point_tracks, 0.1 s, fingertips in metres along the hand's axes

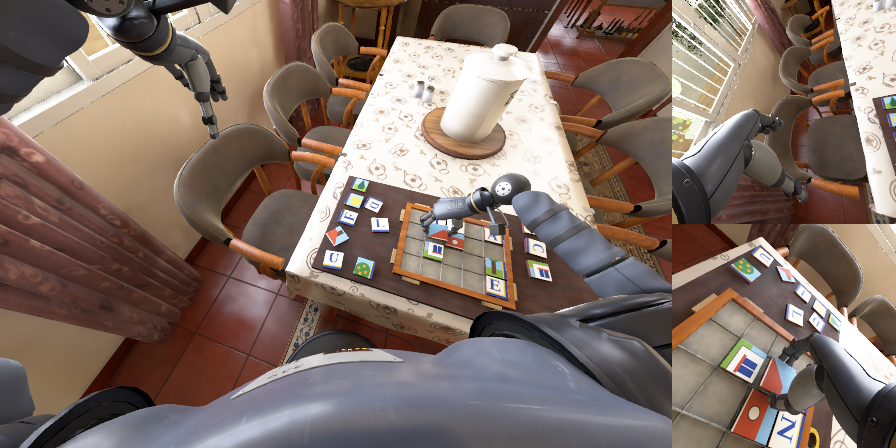R 317 20 693, 10 56 82, -94 -21 26, 51, tips 15 12 124, 23 78 125, 7 78 125, -10 43 56, -22 42 51. L -216 -203 404, 0 54 84, 18 83 -53, 96, tips 15 12 123, 21 -106 124, 4 -106 125, -13 -107 122, -28 -104 102. Base. Camera 653, 0 -54 -84
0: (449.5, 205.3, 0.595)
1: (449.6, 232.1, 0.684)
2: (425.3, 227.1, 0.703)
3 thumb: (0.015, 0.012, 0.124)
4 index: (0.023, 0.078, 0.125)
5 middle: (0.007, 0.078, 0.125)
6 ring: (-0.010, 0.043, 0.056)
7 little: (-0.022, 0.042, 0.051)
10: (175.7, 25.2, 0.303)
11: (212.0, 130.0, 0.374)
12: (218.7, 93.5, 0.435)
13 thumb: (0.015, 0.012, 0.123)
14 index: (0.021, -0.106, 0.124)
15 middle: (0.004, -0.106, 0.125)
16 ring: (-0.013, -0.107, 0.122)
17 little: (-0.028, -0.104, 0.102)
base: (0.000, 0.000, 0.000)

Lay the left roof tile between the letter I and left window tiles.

0: (448.8, 205.8, 0.597)
1: (446.4, 232.0, 0.688)
2: (427.3, 228.1, 0.703)
3 thumb: (0.016, 0.022, 0.123)
4 index: (0.023, 0.073, 0.125)
5 middle: (0.006, 0.073, 0.124)
7 little: (-0.021, 0.042, 0.051)
10: (175.8, 25.3, 0.303)
11: (212.1, 130.0, 0.374)
12: (218.8, 93.5, 0.435)
